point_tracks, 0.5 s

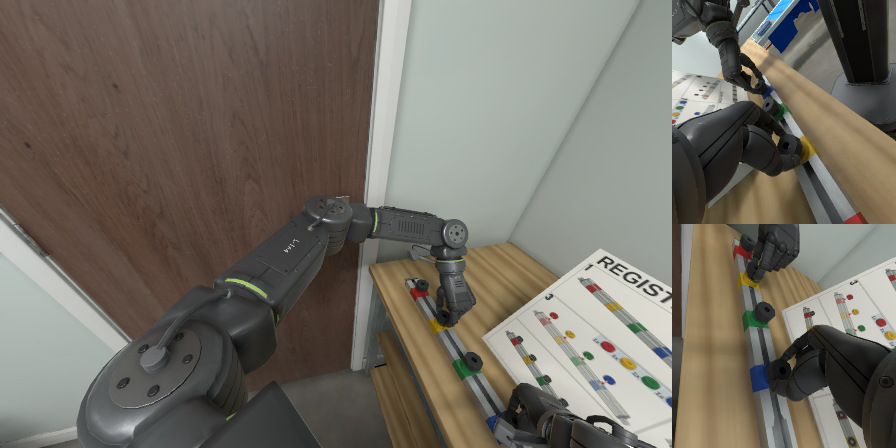R 304 336 383, -1 82 57, 52 -48 71, 15, tips 10 20 104, 13 57 105, 5 38 52, -9 36 47, -18 35 43. L 262 224 543, 0 83 56, -17 -56 81, 15, tips 13 -21 104, 12 -58 105, 5 -38 52, -8 -35 47, -18 -35 43. Base. Camera 548, 0 -82 -57
0: (551.7, 391.7, 0.315)
1: (513.2, 431.3, 0.370)
2: (512.3, 408.8, 0.395)
3: (0.010, 0.020, 0.104)
4: (0.013, 0.057, 0.105)
5: (0.005, 0.038, 0.052)
6: (-0.009, 0.036, 0.047)
7: (-0.018, 0.035, 0.043)
10: (458.4, 281.6, 0.476)
11: (439.2, 309.0, 0.557)
12: (447.3, 321.7, 0.529)
13: (0.013, -0.021, 0.104)
14: (0.012, -0.058, 0.105)
15: (0.005, -0.038, 0.052)
16: (-0.008, -0.035, 0.047)
17: (-0.018, -0.035, 0.043)
base: (0.000, 0.000, 0.000)

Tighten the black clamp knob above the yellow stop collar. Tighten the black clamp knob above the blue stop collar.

0: (550.4, 390.7, 0.315)
1: (506.5, 418.9, 0.383)
2: (517.8, 418.1, 0.384)
3: (0.021, 0.053, 0.090)
4: (0.018, 0.025, 0.090)
6: (-0.009, 0.035, 0.047)
10: (457.8, 281.4, 0.476)
11: (440.4, 311.3, 0.552)
12: (445.1, 318.8, 0.535)
13: (0.016, -0.053, 0.090)
14: (0.018, -0.025, 0.090)
